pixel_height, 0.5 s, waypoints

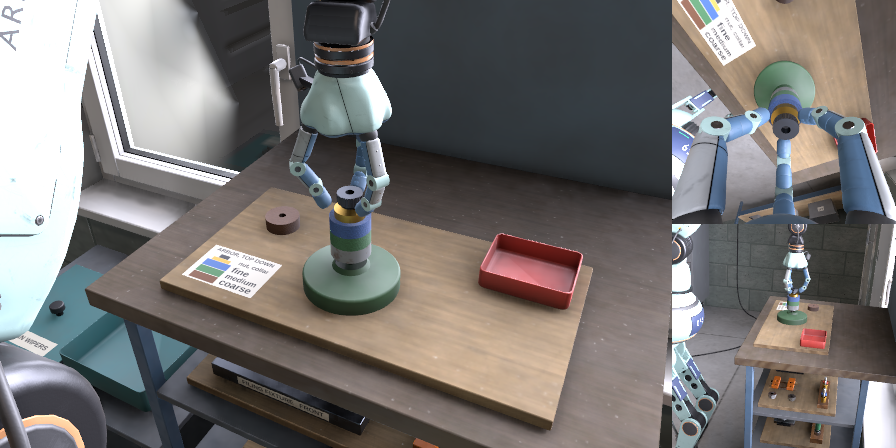R 4 346 583, 1 100 0, 100 -1 10, 38, tips 0 -27 147, 23 13 146, -23 13 147. Base. Camera 494, -2 55 83, 100 3 0

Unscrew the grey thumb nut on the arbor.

R347193148501614500486t500509500i495497500m507497500 B500500500
